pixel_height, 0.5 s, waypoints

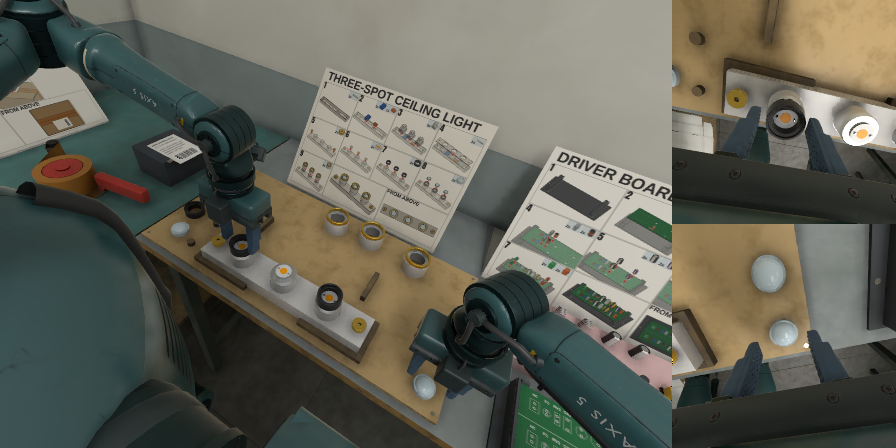R 208 466 168, 0 100 0, 87 0 -50, 51. L -118 428 377, 0 100 0, 87 0 -50, 51. Base. Camera 512, 9 70 71, 99 -13 0

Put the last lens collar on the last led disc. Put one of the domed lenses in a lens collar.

R432376047 L211202102500500500506 B500500500
